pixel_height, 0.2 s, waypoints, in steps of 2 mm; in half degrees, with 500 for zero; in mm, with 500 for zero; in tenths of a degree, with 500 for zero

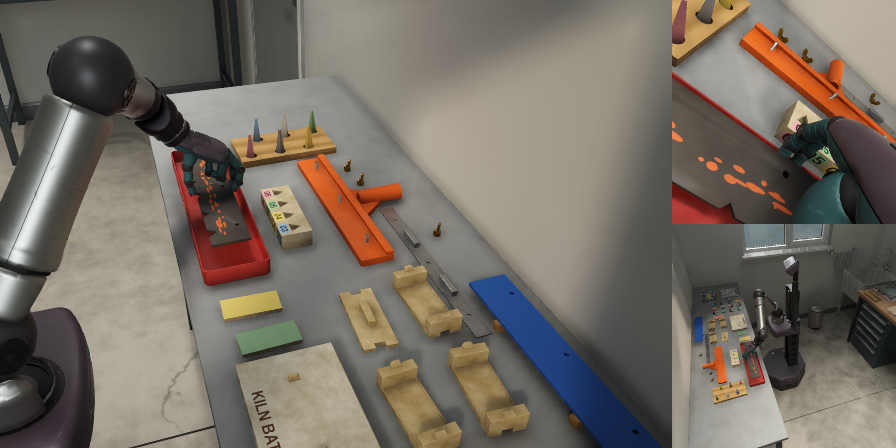R -242 664 1111, 0 100 -2, 95 0 32, 66, tips 15 7 125, 24 88 125, 6 88 125, -10 43 56, -22 42 51. Base. Camera 1578, 1 56 83, 100 -1 0

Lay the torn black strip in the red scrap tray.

R213195445497499499485t501517499i499491500m501493499r500500500l500500500 B500500500
